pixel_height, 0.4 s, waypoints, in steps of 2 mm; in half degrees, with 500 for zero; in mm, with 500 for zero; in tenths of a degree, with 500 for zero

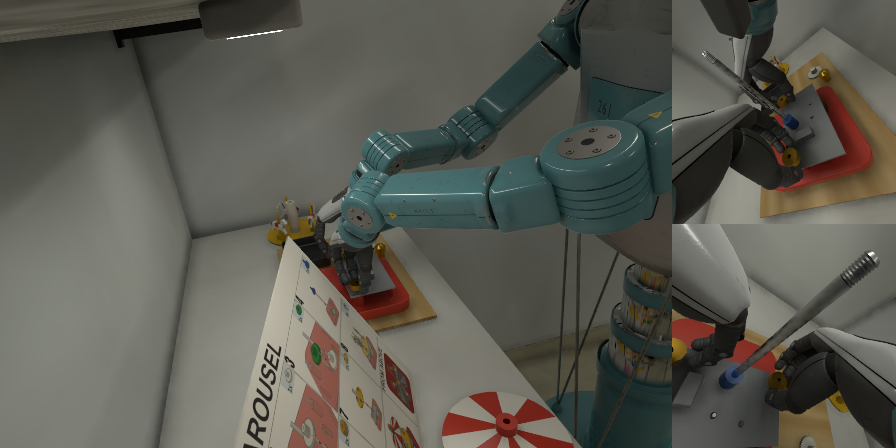R -47 455 811, 0 100 1, -98 0 21, 30, tips 15 24 124, 24 70 125, 6 69 125. L -21 455 690, 0 100 0, 50 0 -87, 31, tips 15 -24 125, 24 -70 126, 6 -70 125. Base. Camera 1338, -6 44 90, 99 13 0

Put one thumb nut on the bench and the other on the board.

R341249441500499500486t500504499i499497500m500496500 L355280442500499500472t500495499i500511499m500510500 B500500500
